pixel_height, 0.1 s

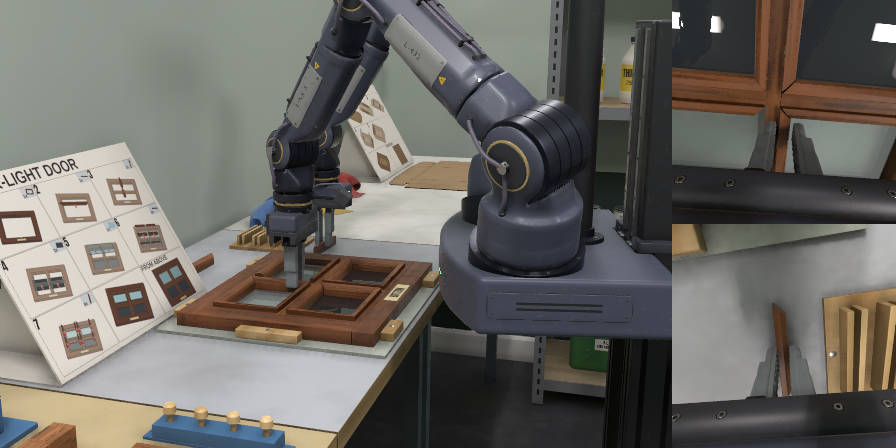R -28 437 1752, 0 100 0, -93 0 37, 11. L -73 420 1410, 0 100 -1, -31 -1 -95, 17. Base. Camera 460, 0 22 97, 100 1 0

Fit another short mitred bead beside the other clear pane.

R323235030500500500489 L294272050500500500509 B500500500
